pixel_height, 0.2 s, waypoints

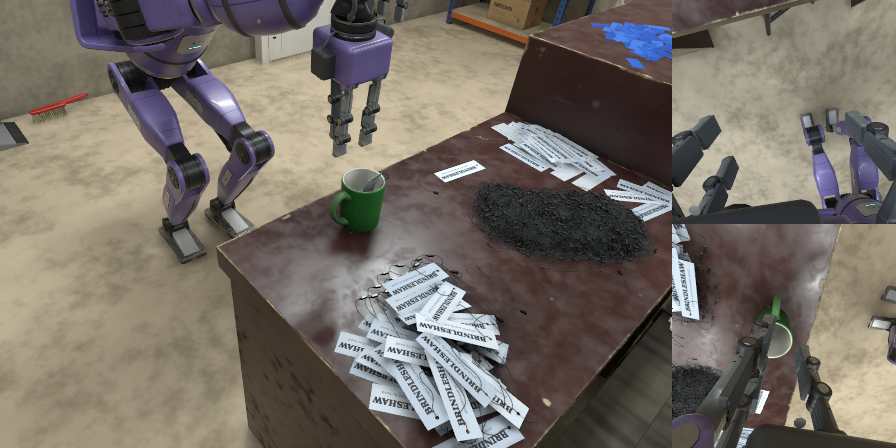R 37 391 691, 0 100 6, -61 -5 79, 31. L 86 335 1062, 0 100 0, -76 0 -65, 128. Camera 591, 4 65 76, 100 -6 0

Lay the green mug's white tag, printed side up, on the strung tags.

R365140189499514499500 L366022256500500500500
